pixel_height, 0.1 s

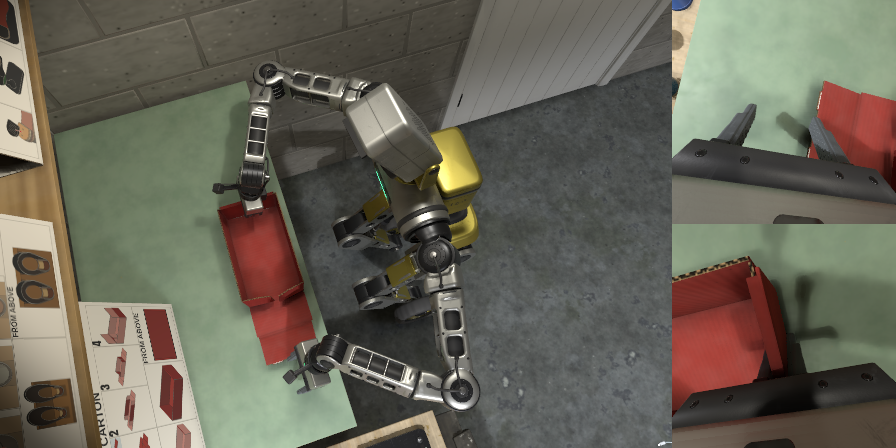R -272 1445 580, -22 97 -7, -31 0 95, 9. L -114 1420 120, -44 88 -16, -32 1 95, 75. Base. Camera 1464, -1 94 35, 100 1 0

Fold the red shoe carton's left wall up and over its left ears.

R246211012499500503499 L293366069501501500501 B500500500
